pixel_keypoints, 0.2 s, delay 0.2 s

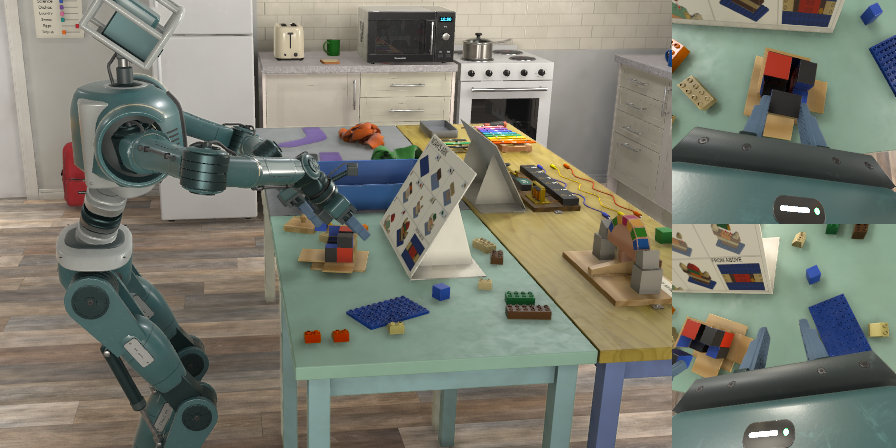R 53 15 1923, 61 62 50, 39 31 -87, 42. L -44 -12 2145, 61 77 19, -11 32 -94, 38. Base. Camera 797, 1 -95 -32

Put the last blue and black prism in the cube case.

R490458500 L463452504491511506493501503 B500500500
